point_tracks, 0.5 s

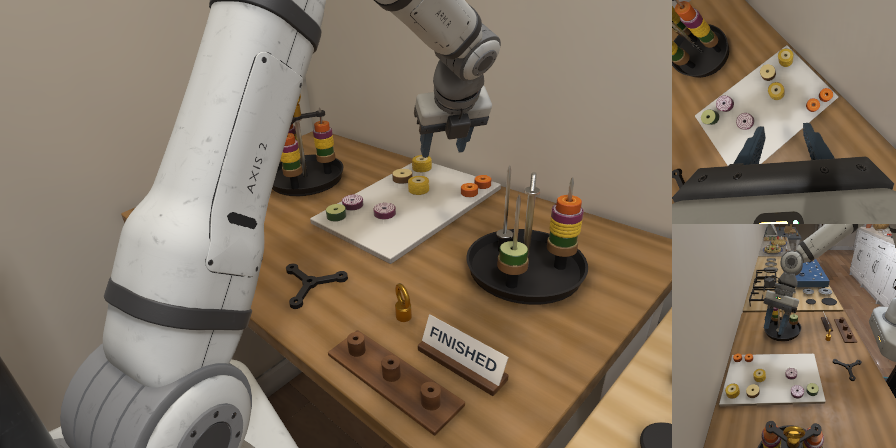R 189 -137 901, 4 48 87, 99 -15 4, 54. Base. Camera 1393, -11 -85 -52
0: (453.5, 98.4, 0.796)
1: (421.7, 148.8, 0.899)
2: (462.5, 142.7, 0.903)
base: (0.000, 0.000, 0.000)

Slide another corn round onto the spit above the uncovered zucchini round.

0: (426.7, 121.5, 0.920)
1: (401.4, 163.2, 1.024)
2: (437.4, 157.7, 1.027)
